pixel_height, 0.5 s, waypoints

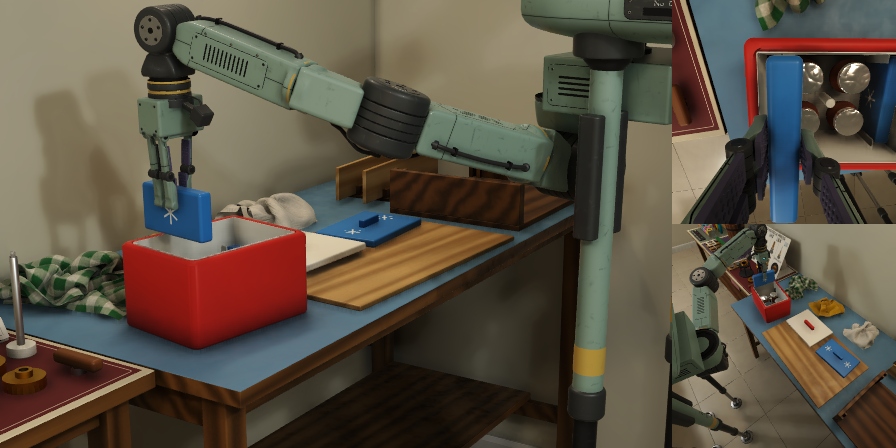R -246 378 1638, 1 100 0, 69 -1 72, 24. Base. Camera 596, 0 25 97, 100 2 0

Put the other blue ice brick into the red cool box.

R169193220499499501494 B499500500
